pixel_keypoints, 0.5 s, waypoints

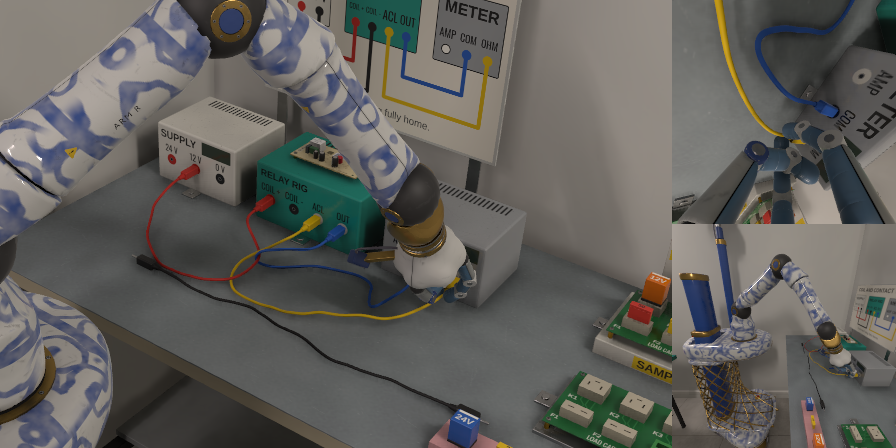R 143 94 1424, 24 51 82, 51 -79 34, 13, tips 0 27 107, 8 2 145, -8 1 145. Base. Camera 863, 6 -85 -53

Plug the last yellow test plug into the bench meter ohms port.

R598525510609599511616581508t500500500i486497492m515497492 B500500500
